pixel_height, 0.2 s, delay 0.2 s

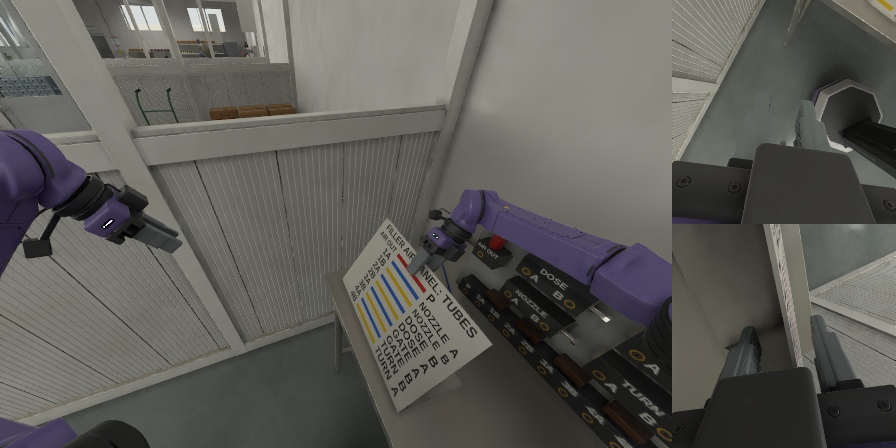R 222 465 395, -48 87 -15, -83 -50 -26, 47. L -328 299 330, 36 88 30, 64 0 -76, 25. Base. Head 15 38. Camera 703, 0 62 79, 100 0 0

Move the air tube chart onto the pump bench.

R419269237500500500453
